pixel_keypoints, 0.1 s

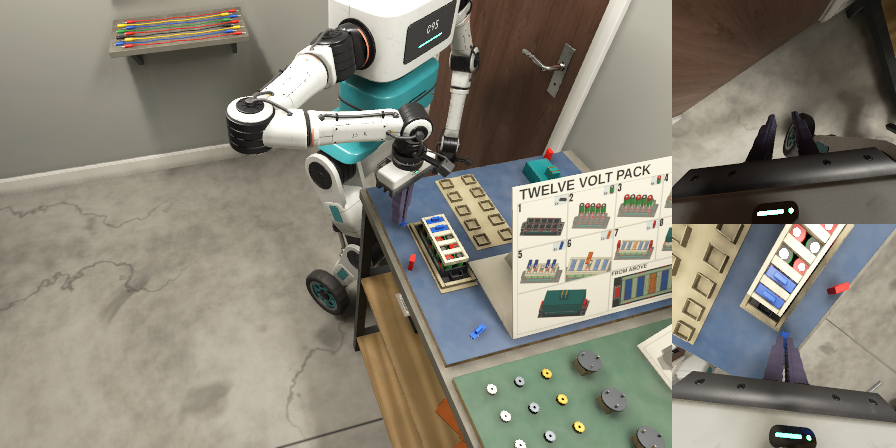R 146 -18 1050, 0 66 75, -74 50 -44, 5. L 418 -121 1864, 0 67 74, -13 74 -67, 30. Base. Camera 1672, 0 -67 -74

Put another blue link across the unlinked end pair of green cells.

R571413468567470470563476472
